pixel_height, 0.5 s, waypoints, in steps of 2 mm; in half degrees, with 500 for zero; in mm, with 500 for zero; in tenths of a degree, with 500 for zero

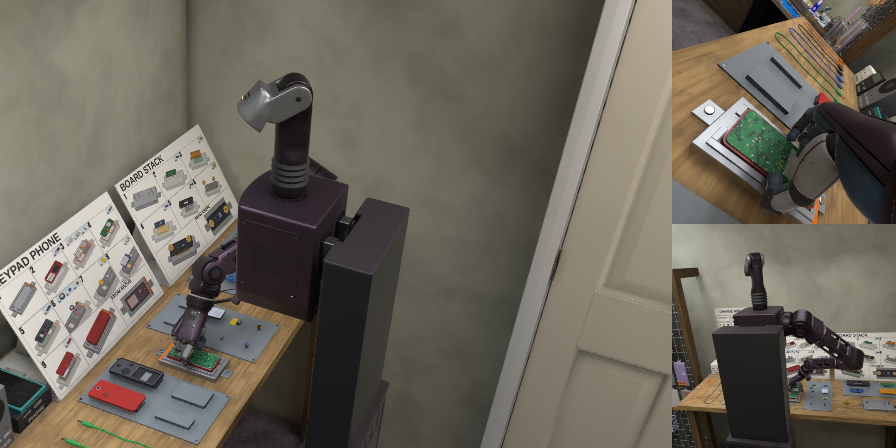R -216 1207 1316, 0 100 0, -34 0 -94, 26, tips 13 13 91, 13 65 91, 5 37 55, -8 35 49, -18 34 45. Base. Camera 2077, 5 53 85, 100 -9 0

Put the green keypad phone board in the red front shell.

R193356435499501500506t500496501i500504500m500500501r500500501l500500500 B500500500
